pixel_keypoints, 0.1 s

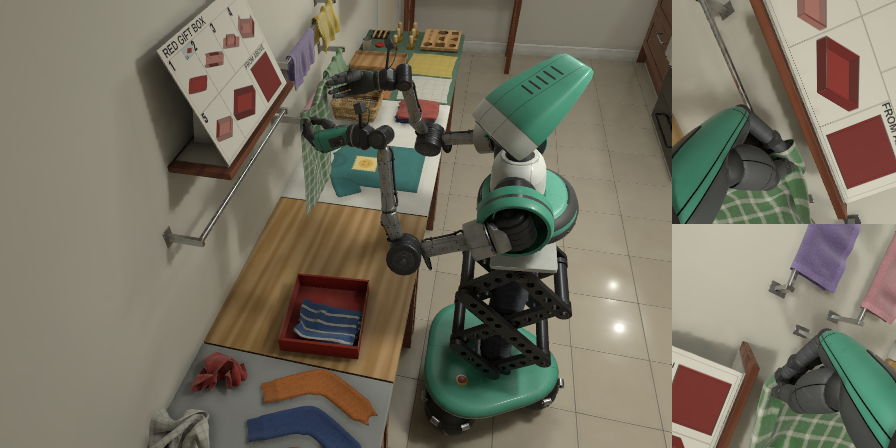R -18 -425 1533, -88 32 -34, -44 -34 83, 0, tips 15 43 124, 22 51 126, 6 47 123, -13 47 122, -28 49 109. L -75 -283 1386, -53 -59 60, 80 -59 12, 0, tips 14 -46 123, 23 -51 126, 4 -48 126, -13 -47 122, -28 -49 109. Base. Camera 1303, -6 -73 -68

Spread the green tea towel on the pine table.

R520284513487300516485299516t506543473i496473486m499492496r500501500l500500500 L487385515466352517462358517t507461475i495526486m501513492r500500500l500500500 B500500500
